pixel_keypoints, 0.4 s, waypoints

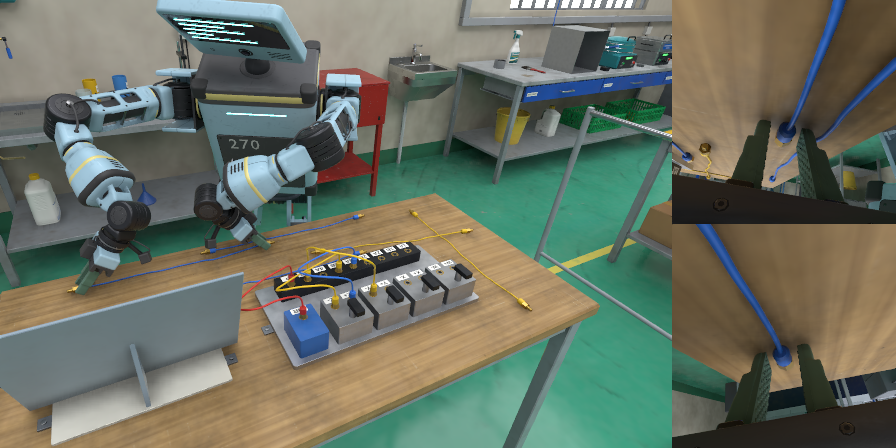R -602 144 1011, -61 78 14, 46 48 -74, 25. L -204 51 1196, 54 51 67, -47 -48 74, 25. Base. Camera 696, 4 -85 -52

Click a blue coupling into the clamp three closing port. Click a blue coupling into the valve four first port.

R274531500247585491247593509 L397493500425522493429529507 B500500500
